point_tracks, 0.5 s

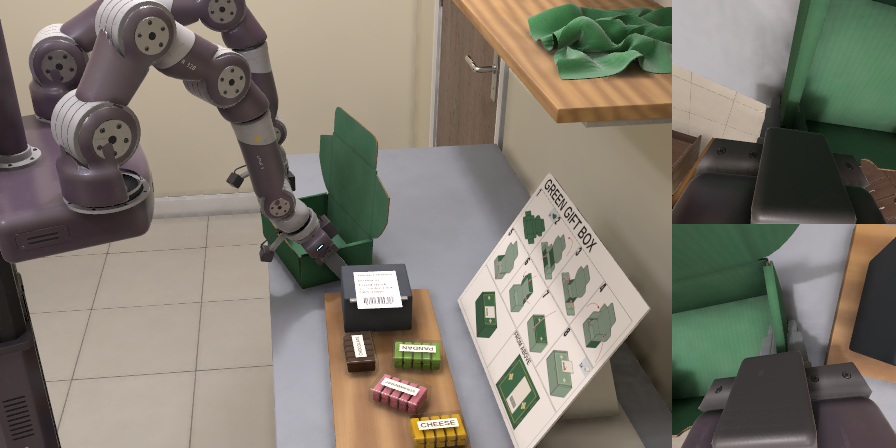R 8 87 1659, 53 61 60, 39 45 -80, 14. L -132 1 1822, 2 87 49, 39 44 -81, 13. Base. Camera 1768, -2 -87 -49
0: (305.8, 230.5, 1.587)
1: (335.9, 262.8, 1.672)
2: (342.7, 271.2, 1.645)
10: (271.1, 173.5, 1.763)
11: (276.7, 226.8, 1.808)
12: (271.6, 220.0, 1.835)
base: (0.000, 0.000, 0.000)

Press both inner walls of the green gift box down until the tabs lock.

0: (305.5, 239.2, 1.595)
1: (336.5, 271.0, 1.678)
2: (342.4, 278.4, 1.655)
10: (271.1, 177.4, 1.767)
11: (275.3, 229.3, 1.818)
12: (272.3, 225.1, 1.834)
